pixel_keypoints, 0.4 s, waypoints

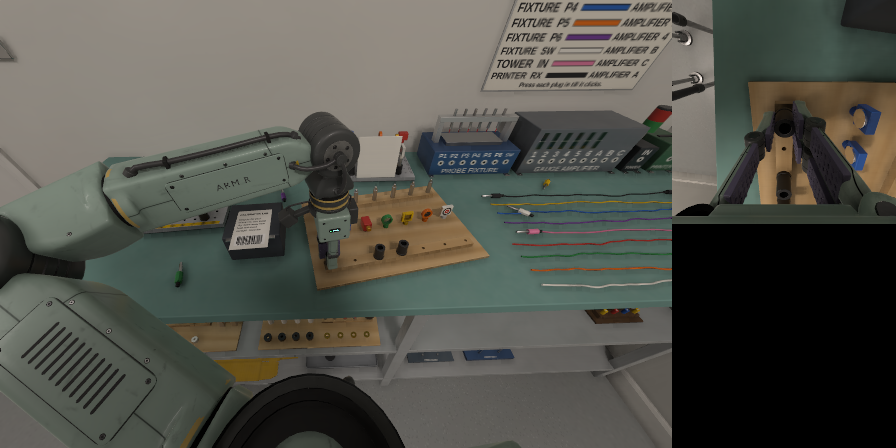R -11 67 504, 0 71 70, -22 -69 69, 19. Base. Camera 451, 0 -71 -70

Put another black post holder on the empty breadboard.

R478432399482517429481506405
